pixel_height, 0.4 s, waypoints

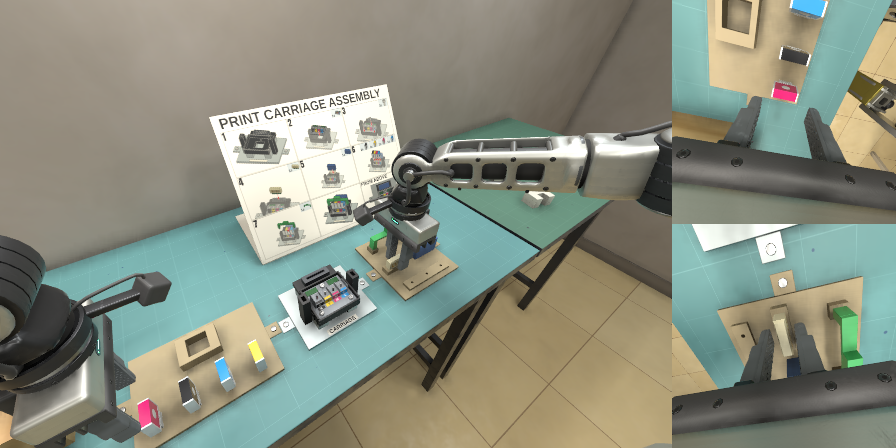R 122 417 385, 1 100 0, -54 0 84, 25. L -241 361 112, 0 100 0, 55 0 -84, 50. Base. Camera 451, 0 65 76, 100 0 0

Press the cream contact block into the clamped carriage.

R396257034500500500475 L123402090 B500500500
